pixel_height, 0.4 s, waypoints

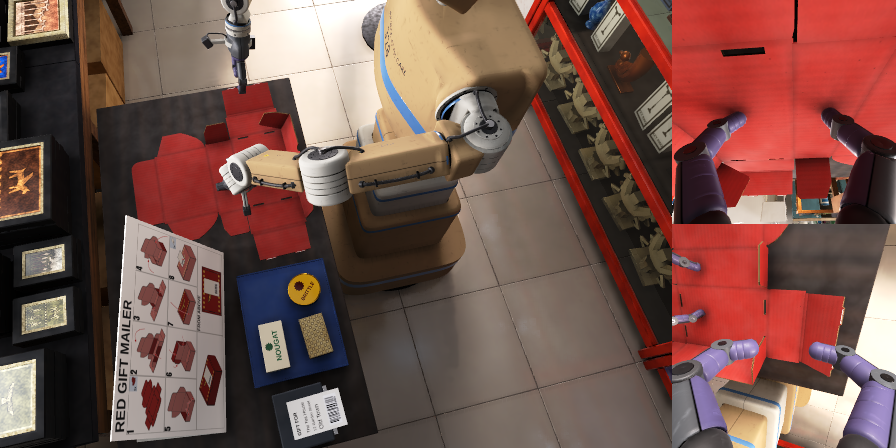R -212 1053 846, -10 95 -29, -27 26 93, 46, tips 0 -31 130, 0 31 130. L -196 1172 616, -10 91 40, -97 0 -24, 76, tips 0 46 146, 0 -47 146. Base. Camera 1191, 4 92 39, 100 -4 0

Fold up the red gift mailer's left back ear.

R246109140497471524529t500485516i500515516 L242185058495458492499t500500501i500501501 B500499500
